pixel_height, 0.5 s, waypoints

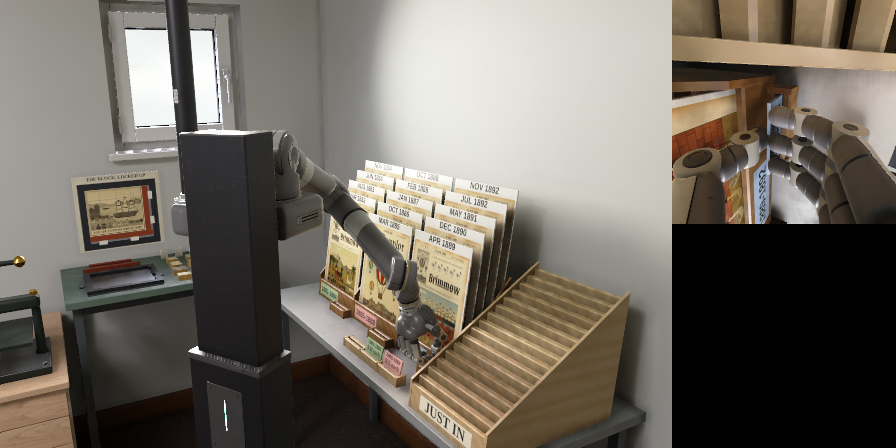R 236 754 1510, 28 95 14, -85 31 -43, 0, tips 0 -27 175, 30 -7 167, 0 -7 167, -30 -7 167. Base. Camera 820, -1 23 97, 100 3 0

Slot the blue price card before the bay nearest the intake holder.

R426359065500500500517t500487499i500510507m500510507r500510507 B500500500
